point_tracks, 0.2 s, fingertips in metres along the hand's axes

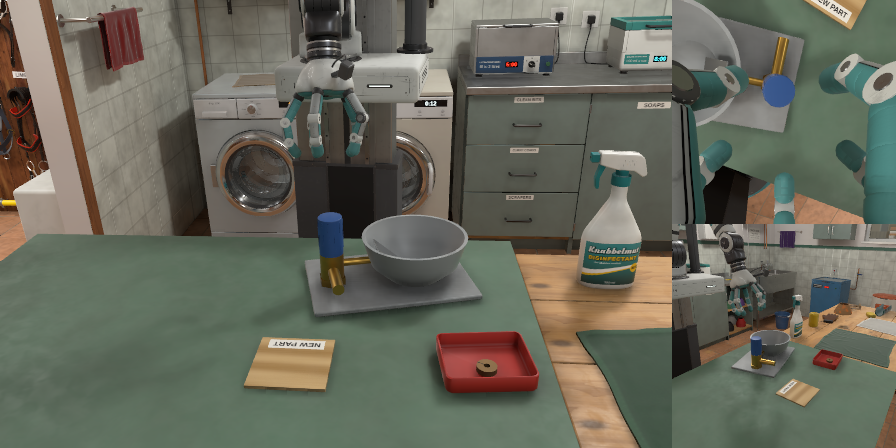R -15 -130 1023, 3 100 9, -84 -2 55, 90, tips 0 -53 146, 50 -16 147, 31 43 147, -31 43 146, -50 -16 147. Base. Camera 568, -4 -91 -41
0: (324.0, 77.1, 1.012)
1: (353.3, 146.2, 0.993)
2: (300.8, 149.1, 1.053)
3 thumb: (0.000, -0.053, 0.146)
4 index: (0.050, -0.016, 0.147)
5 middle: (0.031, 0.043, 0.147)
6 ring: (-0.031, 0.043, 0.146)
7 little: (-0.050, -0.016, 0.147)
base: (0.000, 0.000, 0.000)

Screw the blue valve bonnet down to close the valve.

0: (323.7, 74.2, 1.015)
1: (353.5, 142.5, 0.994)
2: (300.9, 146.5, 1.054)
